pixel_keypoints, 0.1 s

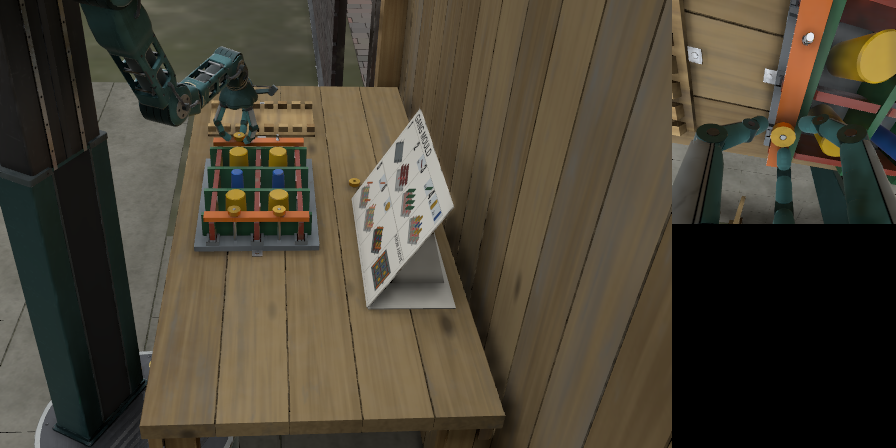R -257 -238 1957, -5 81 58, -23 56 -80, 43, tips 0 -30 152, 25 15 152, -26 15 153. Base. Camera 1054, 5 -81 -58

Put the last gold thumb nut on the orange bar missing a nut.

R402302499407354501398373497t500500500i500500500m500500500 B500500500
